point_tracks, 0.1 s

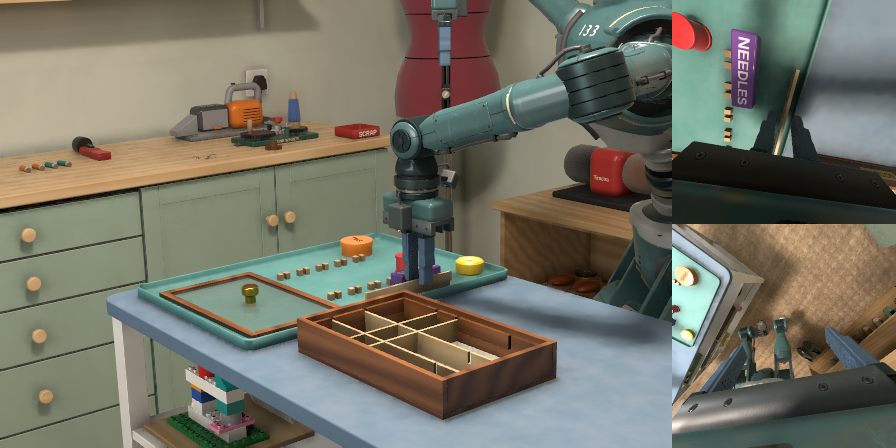R 213 -328 2038, 3 97 24, 7 -24 97, 110. L 126 76 1575, 4 97 24, 60 17 -79, 22. Base. Camera 495, -3 -97 -24
0: (442.8, -6.5, 2.010)
1: (444.2, 58.9, 1.975)
2: (442.4, 53.4, 2.101)
10: (416.4, 195.6, 1.546)
11: (426.9, 275.7, 1.558)
12: (408.7, 270.0, 1.591)
base: (0.000, 0.000, 0.000)

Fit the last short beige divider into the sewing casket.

0: (442.8, -6.5, 2.009)
1: (444.2, 58.9, 1.975)
2: (442.3, 53.4, 2.101)
10: (416.6, 202.1, 1.549)
11: (427.0, 282.1, 1.561)
12: (408.9, 276.3, 1.594)
